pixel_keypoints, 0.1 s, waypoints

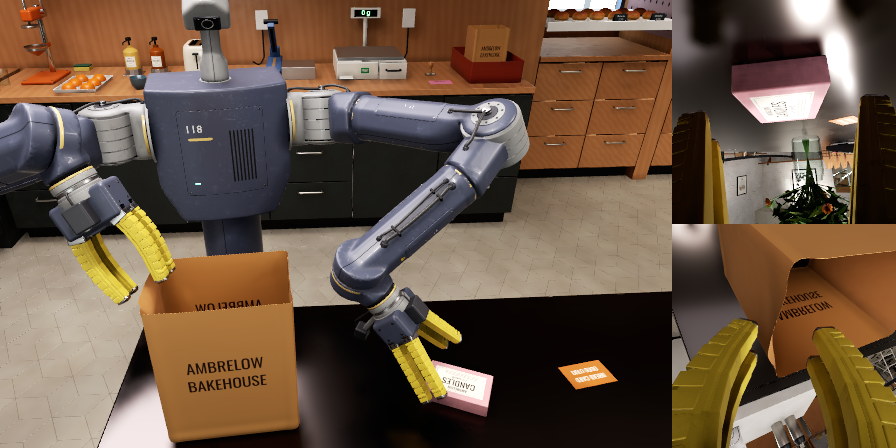R -275 86 754, 48 84 25, 88 -46 -13, 46. L 191 254 906, 65 75 14, 36 -46 81, 110. Camera 1662, 0 -87 -49

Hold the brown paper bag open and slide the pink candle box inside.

R263491505294609505329581506 L566647504
